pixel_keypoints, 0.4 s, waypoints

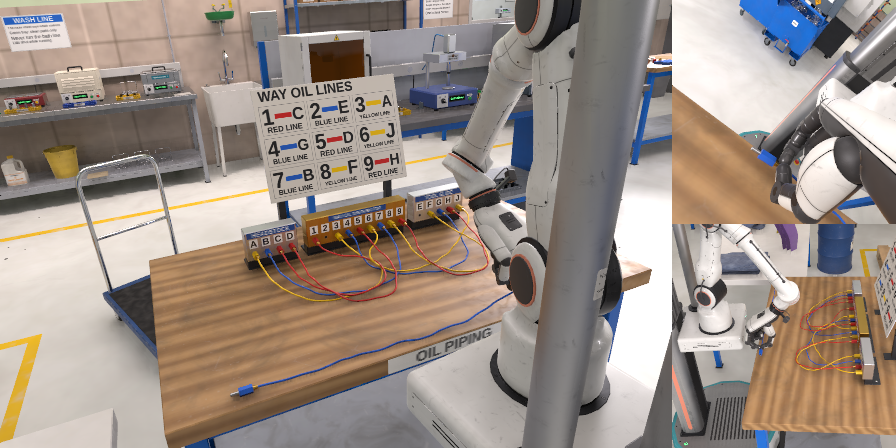R 382 142 985, 10 90 43, 47 33 -82, 0, tips 25 57 154, 27 75 156, 10 63 91, -14 58 81, -31 59 73. Base. Camera 590, -6 -91 -41

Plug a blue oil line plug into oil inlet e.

R678515515671587513678592514t500503499i500496498m500501499r500502499l501500500
